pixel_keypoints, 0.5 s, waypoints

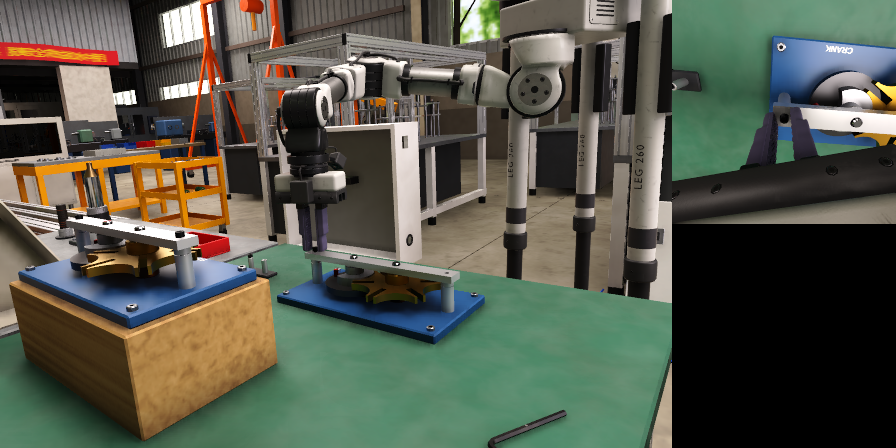R -36 33 821, 6 98 21, 93 2 -37, 16. Base. Camera 1091, -7 -97 -22

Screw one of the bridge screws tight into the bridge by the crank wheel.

R474423499470532475486524523 B499500500
